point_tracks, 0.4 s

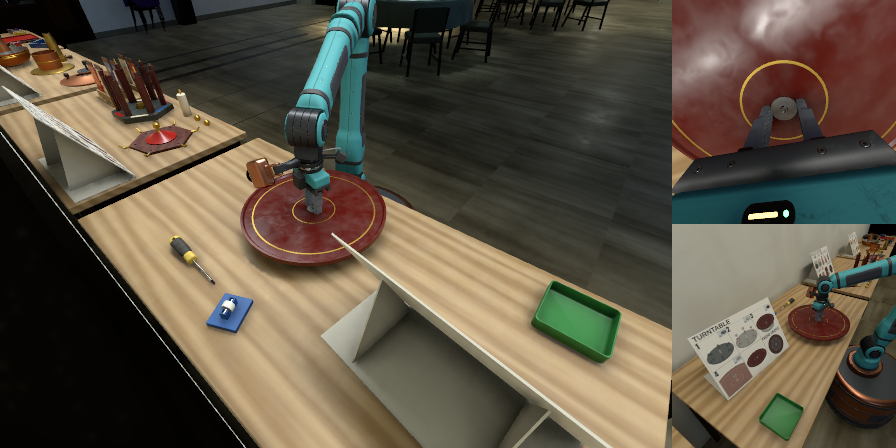R -62 -52 869, 2 74 67, 57 54 -62, 35. Base. Camera 603, -2 -74 -67
0: (309.1, 166.7, 0.789)
1: (307.4, 199.4, 0.886)
2: (317.9, 209.4, 0.853)
base: (0.000, 0.000, 0.000)

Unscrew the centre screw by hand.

0: (309.2, 166.4, 0.790)
1: (303.6, 205.1, 0.867)
2: (321.2, 203.2, 0.872)
